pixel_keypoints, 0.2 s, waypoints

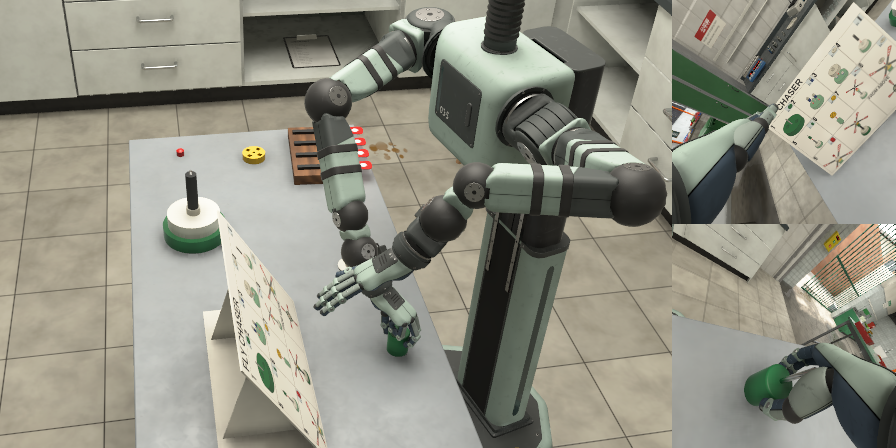R 124 223 1762, -4 79 61, 81 38 -44, 38, tips 13 14 104, 20 65 105, 5 63 105, -8 34 53. L 57 130 1423, -4 79 61, 98 -8 16, 25, tips 47 -87 62, 23 -120 81, 4 -129 85, -15 -122 82. Base. Camera 1292, 4 -79 -61

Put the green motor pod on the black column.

R566595498552655496570669500t500508499i500495499m500496499r500500498 L539533500546617500522620500i500500500m500500501r500501500 B500500500
